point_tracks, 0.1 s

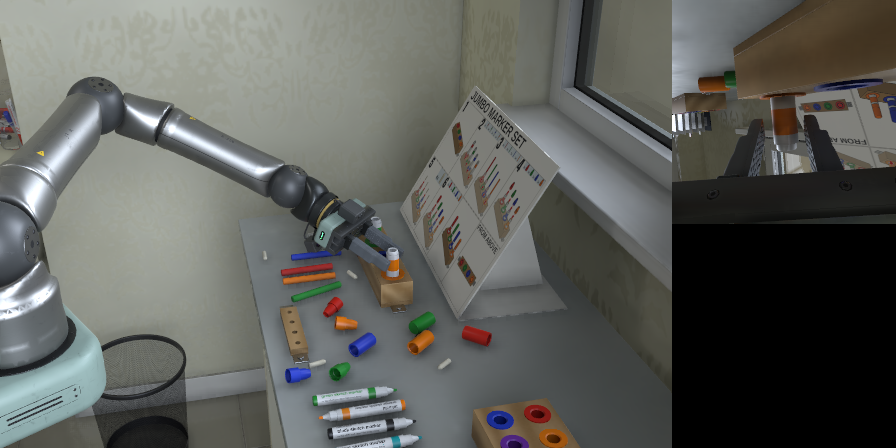R 91 57 1386, 78 55 -29, 56 -39 73, 35. Base. Camera 763, -2 -89 -46
0: (333.5, 217.3, 1.421)
1: (379.9, 263.2, 1.365)
2: (396.4, 249.4, 1.406)
base: (0.000, 0.000, 0.000)

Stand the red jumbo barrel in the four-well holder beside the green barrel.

0: (328.8, 208.4, 1.419)
1: (375.2, 254.4, 1.364)
2: (390.5, 243.1, 1.408)
